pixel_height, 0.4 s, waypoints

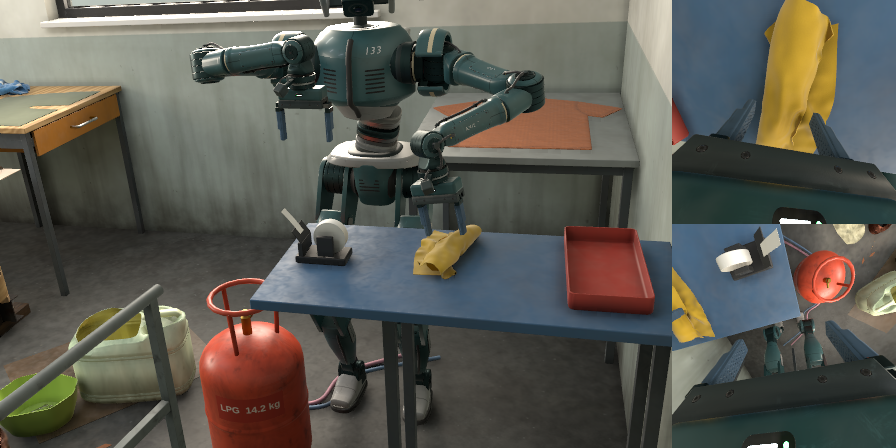R -108 502 1691, 0 100 0, -95 0 33, 110. L 207 701 1523, 17 98 -10, -85 20 49, 76. Base. Camera 769, -3 40 92, 100 7 0

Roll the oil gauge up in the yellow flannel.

R305135267 L447246027497501494500 B500500500
